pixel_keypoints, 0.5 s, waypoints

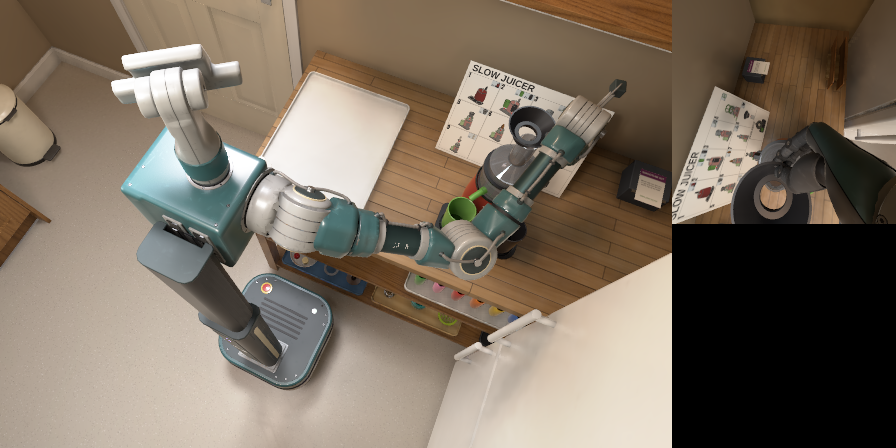R 498 -199 1092, -20 -33 92, 67 64 38, 0, tips 15 42 124, 24 51 125, 6 52 125, -10 42 56, -22 42 51. Base. Camera 2151, 0 -39 -92

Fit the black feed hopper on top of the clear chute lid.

R752388501714368500720380502t508543471i493477487m497476484r500500500l500500500 B500500500
